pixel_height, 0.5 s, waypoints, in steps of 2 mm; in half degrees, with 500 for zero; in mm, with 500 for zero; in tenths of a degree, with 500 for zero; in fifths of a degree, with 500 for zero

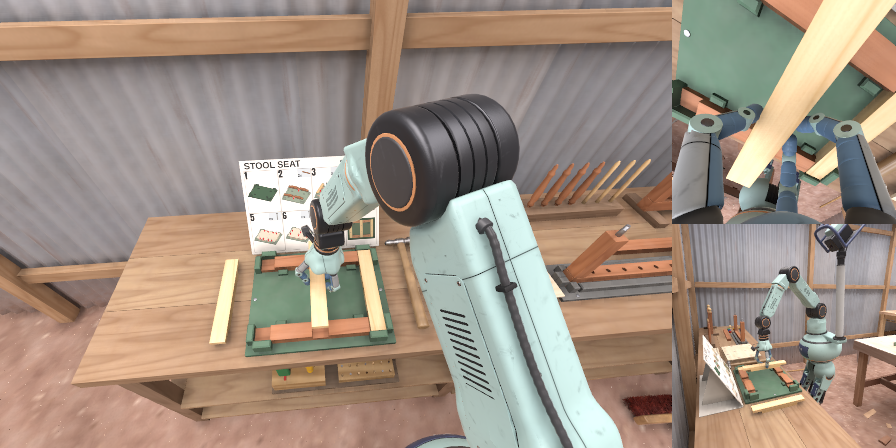R -39 681 408, -11 99 -2, 99 12 9, 34, tips 0 -35 146, 13 16 142, -13 16 142. Base. Head -5 48. Camera 1563, 0 74 67, 100 0 0

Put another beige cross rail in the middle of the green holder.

R321287422501500500485t500523492i492487494m508488494 B500500500
